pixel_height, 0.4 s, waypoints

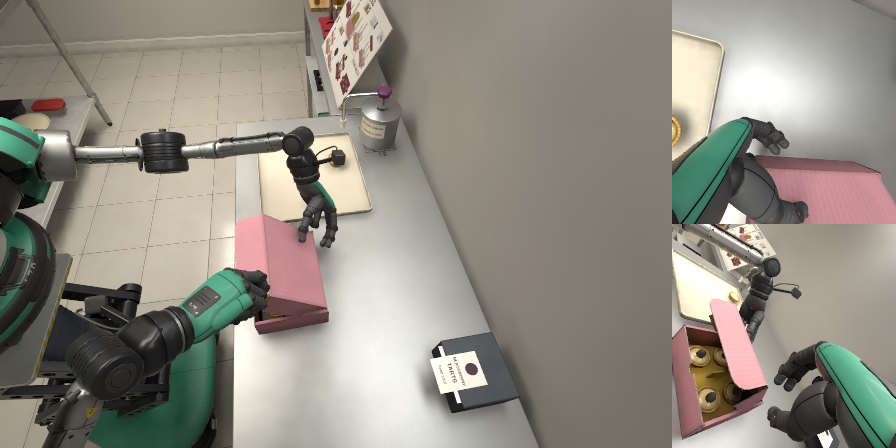R -126 532 210, 34 92 17, 51 -34 79, 26, tips 15 26 124, 24 67 125, 6 67 125, -10 40 66, -21 39 60. L -29 660 417, -20 53 -83, -60 -73 -32, 68, tips 15 -5 124, 24 -88 125, 7 -88 125, -10 -40 66, -21 -39 59. Base. Camera 740, 2 82 57, 100 -3 0

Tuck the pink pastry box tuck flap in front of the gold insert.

R239270214477471494499t500499500m500500500r500500500l500500499 L314238080500500499499t500500500i500500500m500501500r500500500l500500500 B500500500
